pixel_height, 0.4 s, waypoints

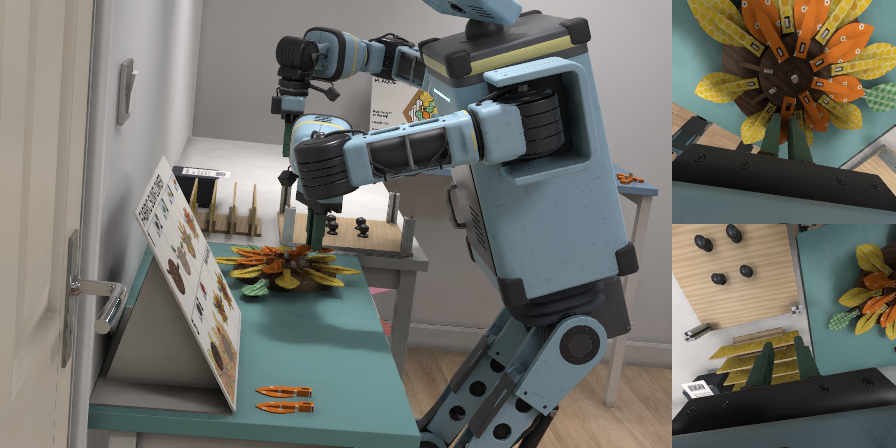R -62 385 2326, 0 100 0, 7 0 -100, 28. L 14 516 2058, 0 100 1, -45 0 89, 12. Base. Camera 587, 2 22 97, 99 -11 0

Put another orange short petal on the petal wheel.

R287149203 L313244067500499500495 B500501500
